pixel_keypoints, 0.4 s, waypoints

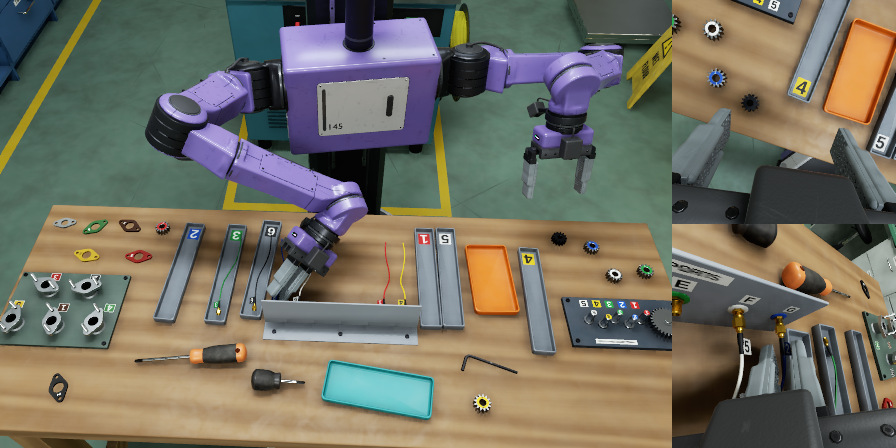R -109 130 1065, -60 80 0, -66 -49 -57, 15. L 421 -69 1076, 5 87 49, -99 9 -7, 94. Base. Camera 950, 0 -63 -78

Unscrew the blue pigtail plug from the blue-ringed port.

R479526497449606498436595498 L725357500
